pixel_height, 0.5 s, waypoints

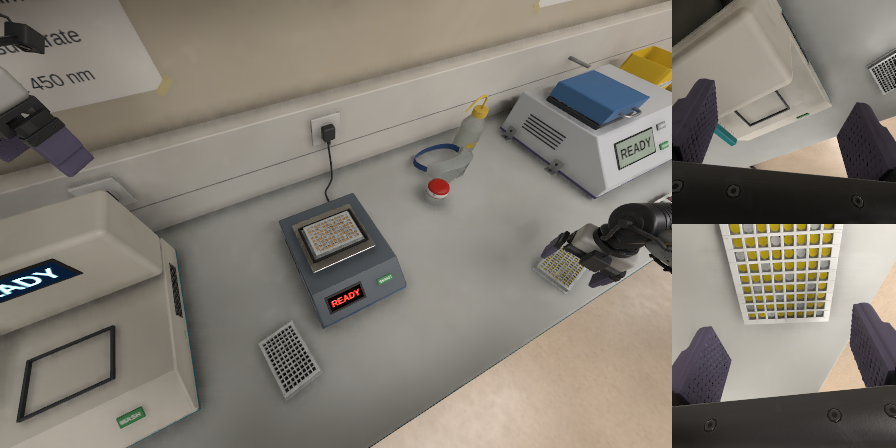R 547 543 245, 0 100 0, 73 0 -69, 94. L -388 228 262, 0 100 0, 96 0 -26, 94. Base. Camera 608, 0 84 55, 100 0 0

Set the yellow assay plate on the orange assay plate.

R570260040500515500500 L041152380 B500500500
